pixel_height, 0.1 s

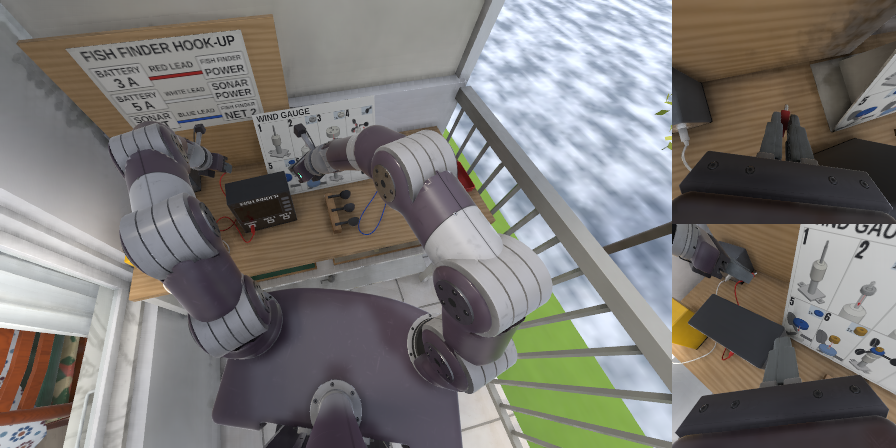R -125 583 514, -58 70 43, 59 -1 81, 0. L -379 665 592, 12 86 50, 98 -3 -19, 12. Base. Camera 809, 0 87 49, 100 0 0

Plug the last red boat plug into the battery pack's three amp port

R293168227500500500500 L213176169499497499488 B500500500
